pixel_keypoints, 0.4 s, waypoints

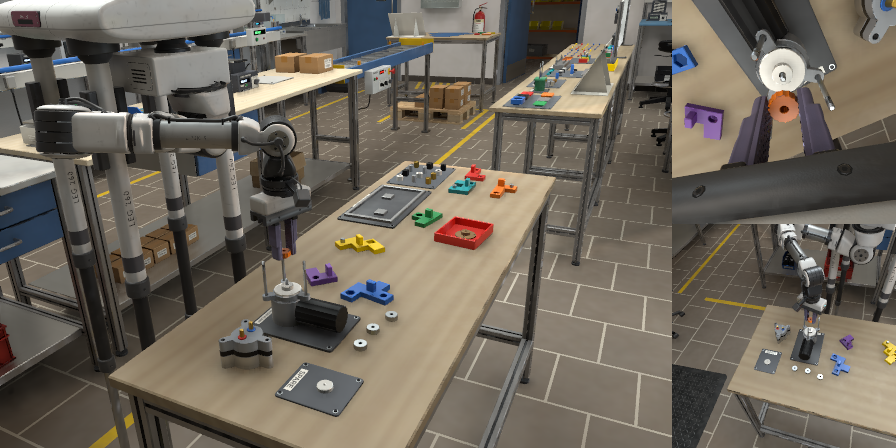R -99 51 1113, 2 92 39, -71 29 -65, 24. Base. Camera 628, -4 -92 -39

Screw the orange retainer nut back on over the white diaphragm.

R446482515456563513442573516 B500500500
